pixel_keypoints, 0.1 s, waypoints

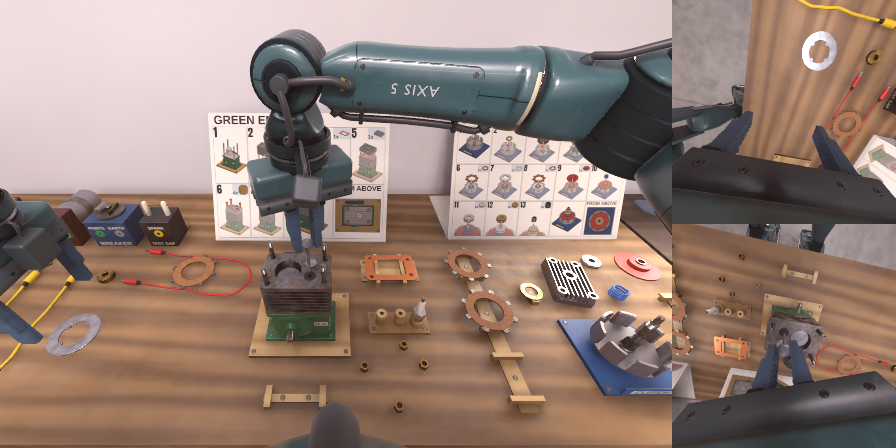R -40 21 405, 0 77 64, -92 26 -31, 17. L -362 99 384, 0 77 64, 1 -64 77, 84. Base. Head 0 40. Camera 508, 0 -77 -64

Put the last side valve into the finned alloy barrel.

R463407512481518508459528512 L153509502248567501189669502 B500500500 E499500
